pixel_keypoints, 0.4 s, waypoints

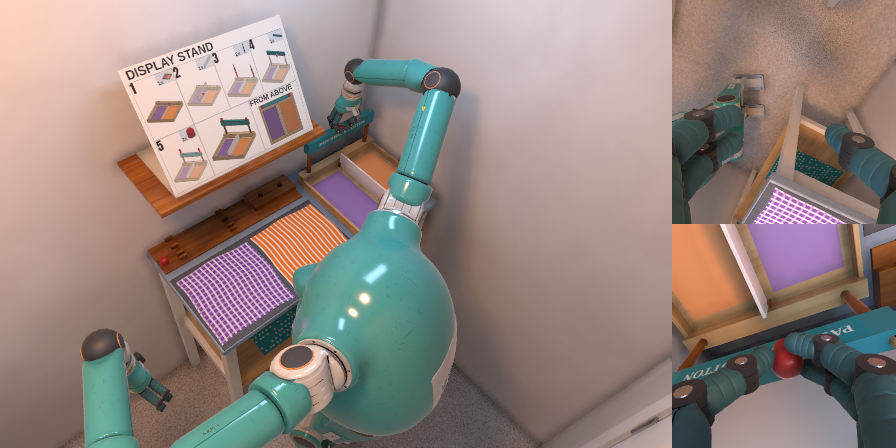R 22 -314 1603, -16 51 84, -90 27 -34, 12, tips 0 -15 145, 12 9 144, -12 18 147. L -418 379 1097, 7 64 77, -90 -30 32, 60, tips 0 39 146, 12 -38 146, -12 -38 146. Base. Camera 1270, 8 -63 -77

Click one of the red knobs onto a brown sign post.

R522299521521336520515336525t500510496i500499500m500484494 L292720501298741501328764499t500500500i500500500m500500500 B500500500
